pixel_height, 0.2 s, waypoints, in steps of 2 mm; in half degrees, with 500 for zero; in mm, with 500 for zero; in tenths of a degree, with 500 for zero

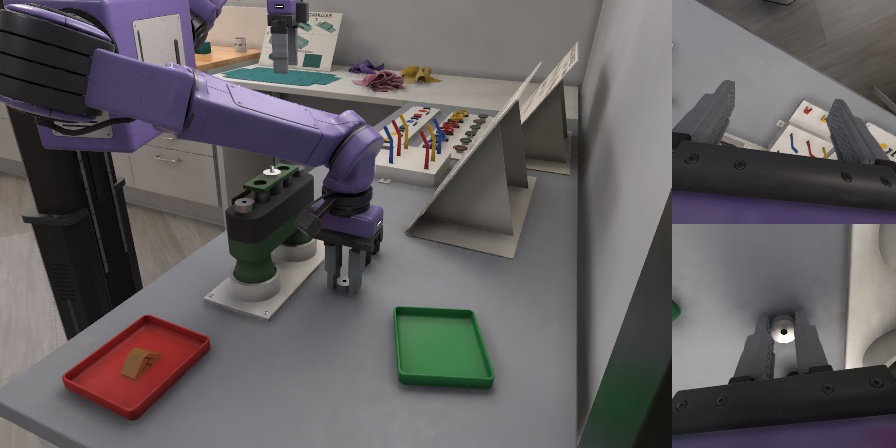R 19 404 602, 0 100 0, -91 0 41, 24. L -100 155 1023, 0 100 0, 10 0 99, 94. Base. Camera 1269, 1 46 89, 100 -2 0

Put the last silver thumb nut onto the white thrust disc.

R344265445500500500494 L285062557 B500500500
